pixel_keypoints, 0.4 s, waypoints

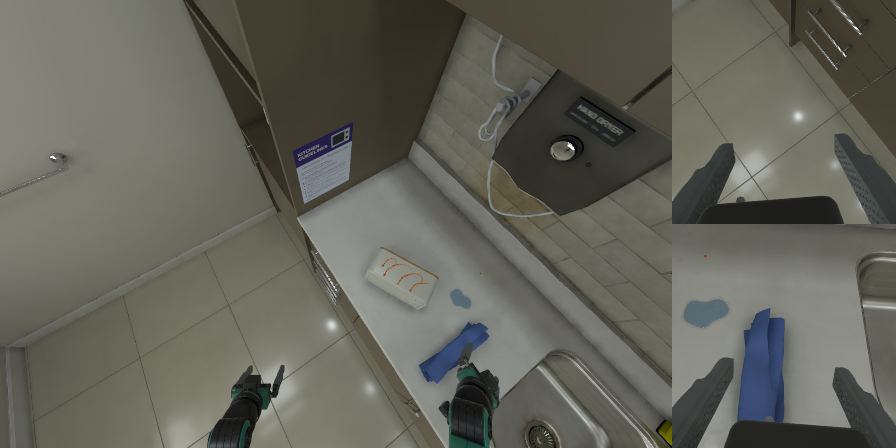R 387 372 668, 57 2 82, 51 77 -38, 80. L -200 416 714, -1 5 100, 100 -2 1, 80. Base. Camera 918, 0 -44 -90

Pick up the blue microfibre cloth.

R639741499630680499657735500 L416756501447715501412717500 B501502533
